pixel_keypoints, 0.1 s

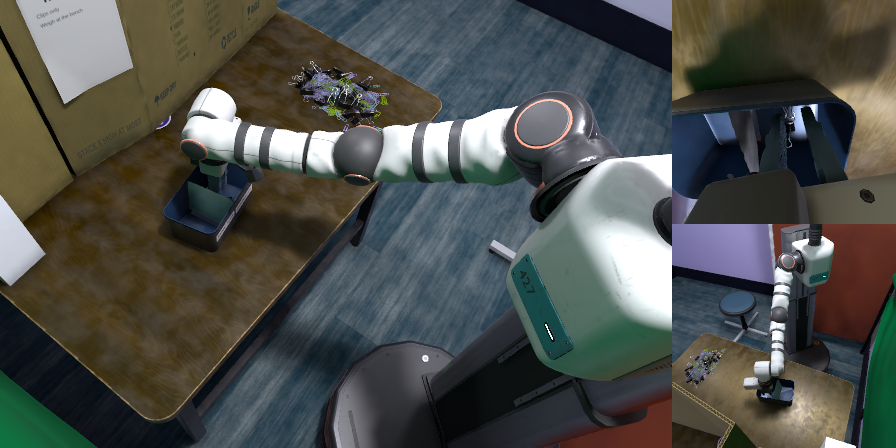R -244 -70 952, -18 55 81, 18 -79 58, 22. Camera 822, 14 -54 -83

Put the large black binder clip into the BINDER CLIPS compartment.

R377373475
